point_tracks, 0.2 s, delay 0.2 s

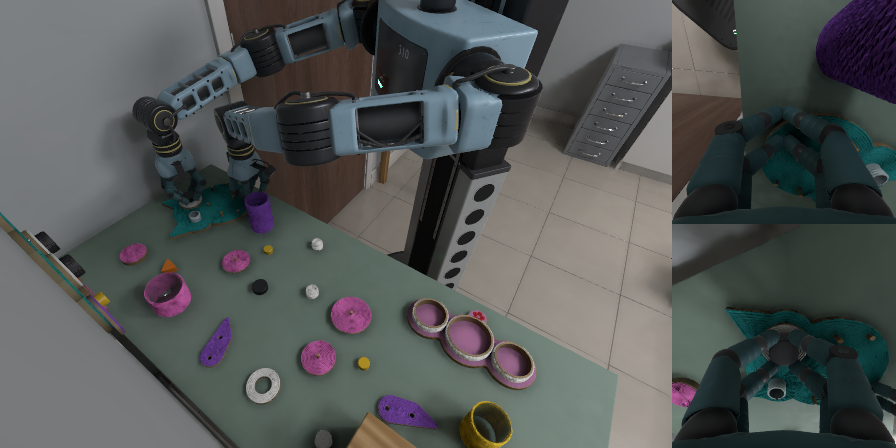R -383 -77 889, 1 70 72, 82 -42 40, 8, tips 19 -12 131, 19 12 131, -19 13 131, -19 -13 130. L -220 -73 901, 0 69 72, -52 62 -59, 0, tips 19 5 131, 19 -8 131, -19 -7 130, -19 6 130. Base. Camera 618, -1 -70 -72
0: (170.9, 154.5, 0.803)
1: (181.7, 195.5, 0.884)
2: (192.4, 191.3, 0.895)
3: (0.019, -0.012, 0.131)
4: (0.019, 0.012, 0.131)
5: (-0.019, 0.013, 0.131)
6: (-0.019, -0.013, 0.130)
10: (242.3, 157.3, 0.814)
11: (248.6, 197.5, 0.895)
12: (253.7, 193.2, 0.907)
13: (0.019, 0.005, 0.131)
14: (0.019, -0.008, 0.131)
15: (-0.019, -0.007, 0.130)
16: (-0.019, 0.006, 0.130)
base: (0.000, 0.000, 0.000)

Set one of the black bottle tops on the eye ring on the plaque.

0: (170.9, 154.8, 0.804)
1: (184.0, 192.6, 0.893)
2: (190.0, 194.8, 0.887)
3: (0.019, -0.008, 0.129)
4: (0.019, 0.006, 0.128)
5: (-0.018, 0.006, 0.129)
6: (-0.019, -0.006, 0.128)
10: (242.1, 158.5, 0.817)
11: (248.6, 198.7, 0.897)
12: (253.6, 194.3, 0.908)
13: (0.019, 0.002, 0.130)
14: (0.019, -0.004, 0.129)
15: (-0.019, -0.004, 0.129)
16: (-0.019, 0.003, 0.129)
